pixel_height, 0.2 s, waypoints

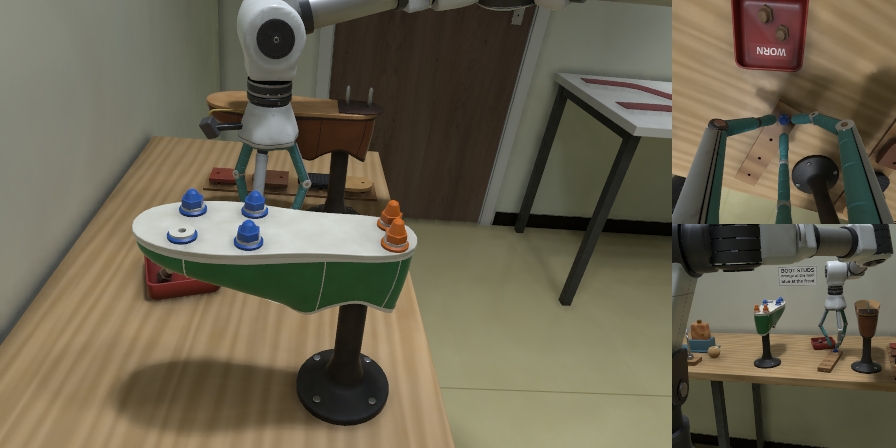R -69 424 680, 0 100 0, 13 0 99, 27, tips 0 -20 199, 17 10 199, -17 10 199. Camera 477, 5 51 86, 100 -9 0

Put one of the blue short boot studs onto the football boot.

R265236036500500500501t500500500i500500500m500500500
